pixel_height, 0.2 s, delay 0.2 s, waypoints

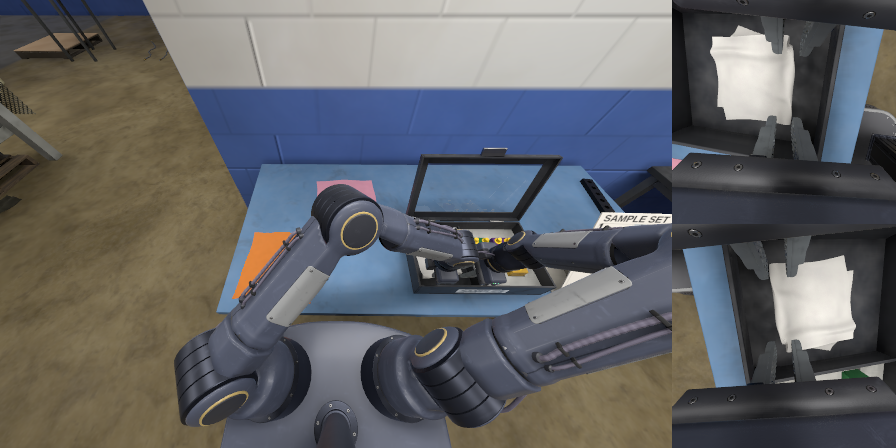R 405 665 291, -16 97 19, 1 -19 98, 18. L 312 663 292, 15 97 19, -1 19 -98, 18. Base. Head 0 54. Camera 744, 0 81 58, 100 0 0

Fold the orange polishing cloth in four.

R468260128491500499500 L435259130491500501500 B500500500 E499500
